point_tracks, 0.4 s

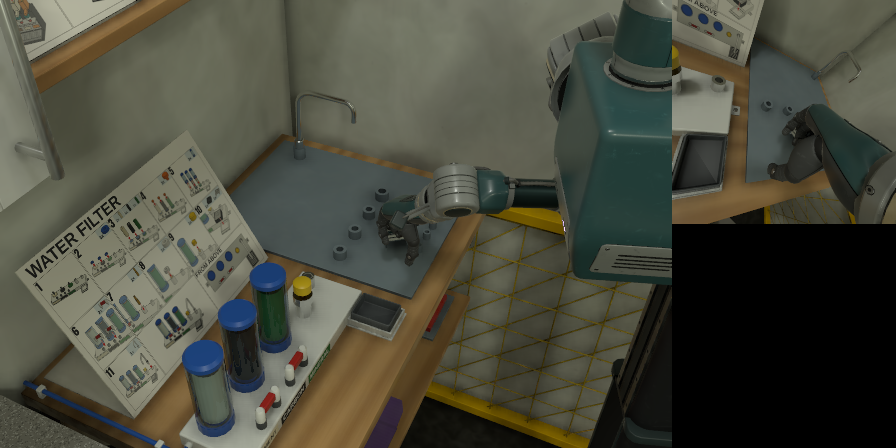R 111 44 1315, -3 76 65, -59 -54 60, 35, tips 15 11 124, 15 78 126, 6 44 74, -10 40 66, -21 40 59. Base. Camera 962, -2 -77 -64
0: (401.0, 196.1, 1.236)
1: (405.0, 255.2, 1.298)
2: (385.9, 238.7, 1.331)
3: (0.015, 0.011, 0.124)
4: (0.015, 0.078, 0.126)
5: (0.006, 0.044, 0.074)
6: (-0.010, 0.040, 0.066)
7: (-0.021, 0.040, 0.059)
base: (0.000, 0.000, 0.000)

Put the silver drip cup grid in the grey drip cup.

0: (398.7, 162.3, 1.297)
1: (399.1, 219.9, 1.359)
2: (390.5, 206.7, 1.390)
3: (0.015, 0.016, 0.124)
4: (0.015, 0.069, 0.126)
6: (-0.010, 0.040, 0.065)
7: (-0.022, 0.040, 0.059)
